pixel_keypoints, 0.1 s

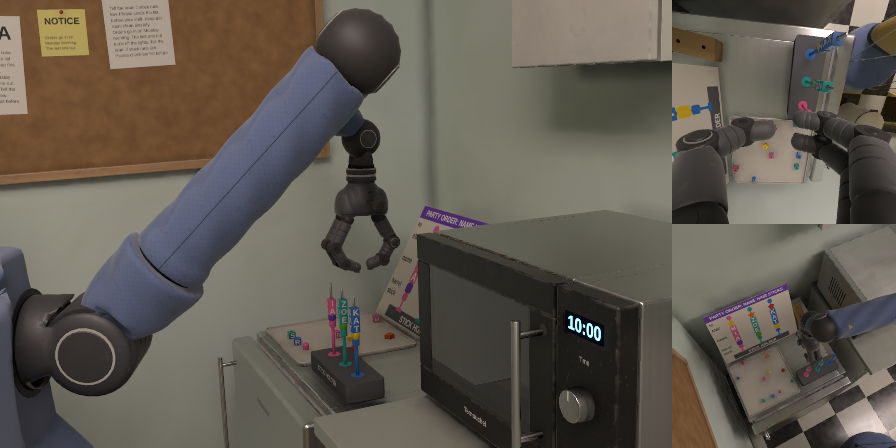R 52 91 1603, 1 99 14, -93 6 -37, 18, tips 0 -21 158, 15 19 160, -15 20 160. Base. Camera 597, -5 -98 -18

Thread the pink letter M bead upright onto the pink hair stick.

R526479535537562534517564539t500500500i500499500m500500500 B500500500
